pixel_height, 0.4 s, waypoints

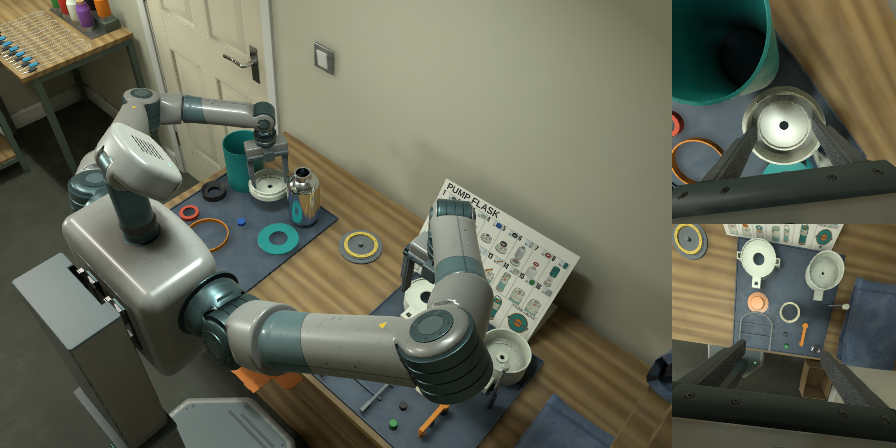R 215 1003 702, 0 100 0, 73 0 -69, 128. L -200 1291 1381, 0 100 0, 95 0 30, 93. Base. Camera 1393, 1 73 68, 100 -1 0

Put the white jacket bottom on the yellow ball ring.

R431303389500500500500 L270151236500500500509 B500500500
